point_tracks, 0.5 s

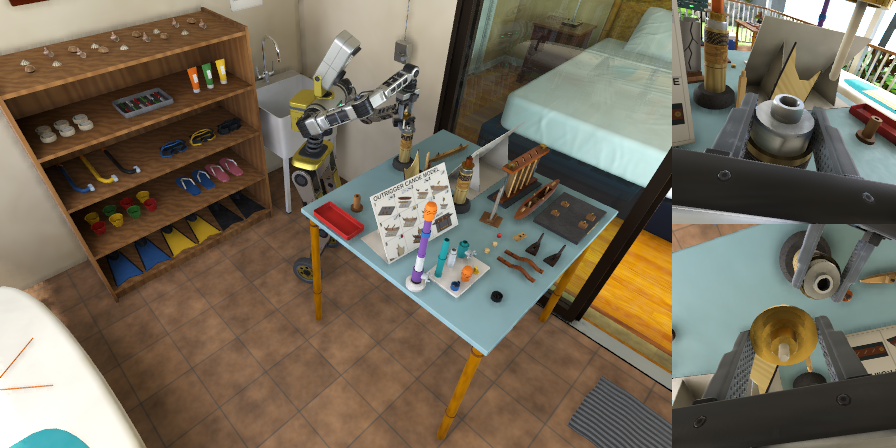R 336 -533 2014, 0 74 68, 76 -43 48, 55. L 368 -477 2116, 14 70 -70, -99 9 -10, 46. Base. Camera 2211, 0 -74 -68
0: (407.3, 89.2, 1.933)
1: (399.0, 115.3, 1.997)
2: (409.6, 110.5, 2.032)
10: (401.5, 117.0, 2.200)
11: (401.0, 129.6, 2.112)
12: (413.7, 128.7, 2.119)
base: (0.000, 0.000, 0.000)

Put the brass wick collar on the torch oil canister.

0: (412.7, 85.4, 1.965)
1: (406.1, 111.3, 2.027)
2: (413.3, 106.6, 2.064)
10: (401.5, 117.0, 2.201)
11: (402.0, 129.6, 2.113)
12: (412.8, 128.9, 2.119)
